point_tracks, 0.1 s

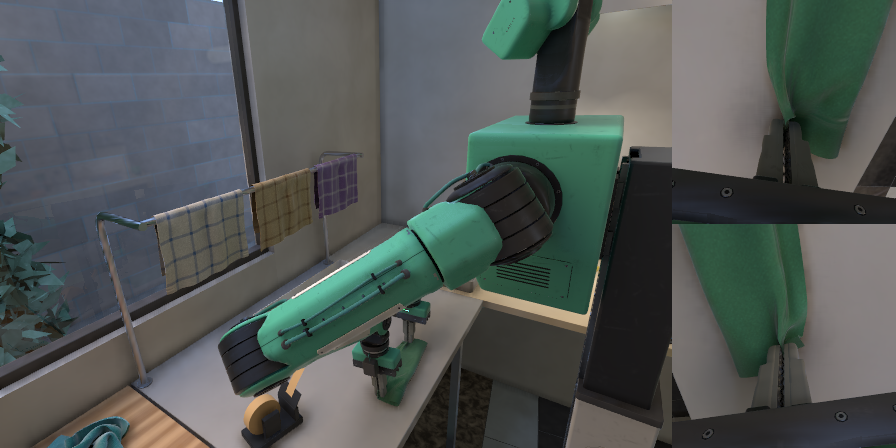R 216 334 1104, 6 94 34, -87 -12 49, 2. L 112 416 937, 13 95 30, 86 4 -52, 3. Base. Camera 730, -5 -94 -34
0: (408.3, 300.9, 1.064)
1: (411.7, 337.1, 1.099)
2: (404.4, 335.1, 1.110)
10: (374.6, 348.6, 0.901)
11: (383.8, 390.4, 0.931)
12: (375.3, 387.9, 0.943)
base: (0.000, 0.000, 0.000)

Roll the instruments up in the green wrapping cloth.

0: (408.3, 300.9, 1.064)
1: (411.3, 337.1, 1.099)
2: (404.7, 335.2, 1.109)
10: (375.1, 349.7, 0.900)
11: (383.8, 391.3, 0.930)
12: (376.4, 389.1, 0.941)
